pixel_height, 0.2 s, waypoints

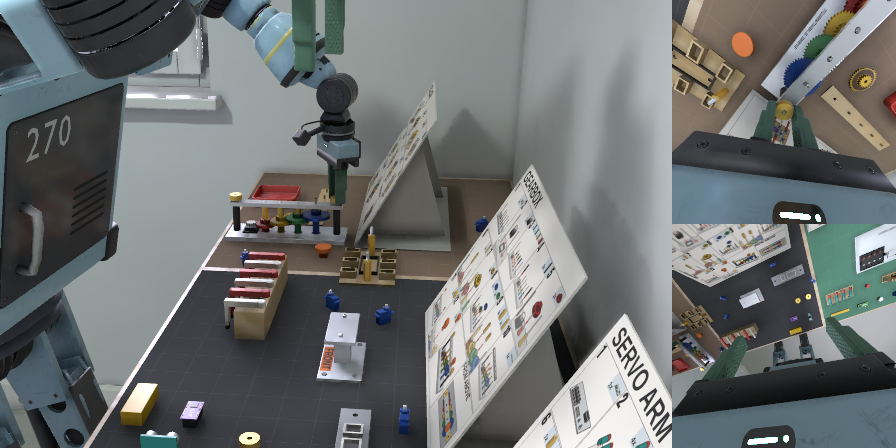R -16 122 857, 0 100 0, -24 0 -97, 110. L 4 505 1523, 0 100 0, -37 0 93, 23. Base. Camera 600, 0 35 94, 100 0 0

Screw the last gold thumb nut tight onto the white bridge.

R319049478 L335195095499500501511
